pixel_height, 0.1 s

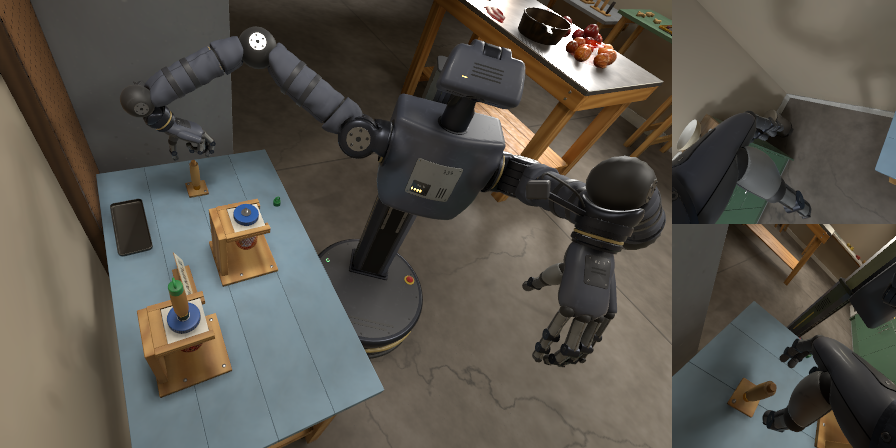R -277 766 839, 1 100 0, 89 0 46, 70, tips 14 4 124, 24 89 125, 6 89 125, -10 40 66, -21 39 60. L 398 465 251, 0 100 0, 16 0 99, 96, tips 15 12 123, 21 -106 124, 4 -106 125, -13 -107 122, -28 -104 102. Base. Camera 915, 14 76 63, 98 -19 0

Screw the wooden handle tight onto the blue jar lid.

R191156137500500500480t501513500i500488500m500488500l500500500 L535317450 B500500500
